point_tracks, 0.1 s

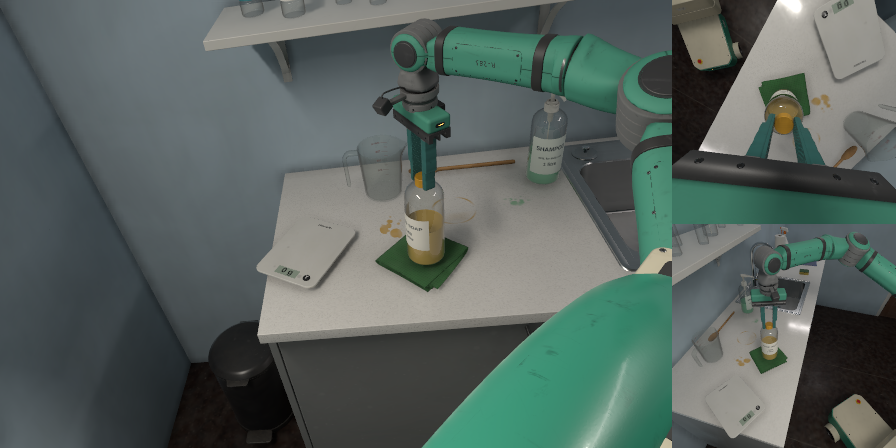R 177 -93 1025, 14 76 63, -41 -53 74, 33. Camera 825, -14 -77 -62
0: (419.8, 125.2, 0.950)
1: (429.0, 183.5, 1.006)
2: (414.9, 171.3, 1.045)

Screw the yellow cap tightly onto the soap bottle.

0: (419.3, 125.2, 0.949)
1: (427.8, 182.0, 1.010)
2: (415.1, 172.6, 1.040)
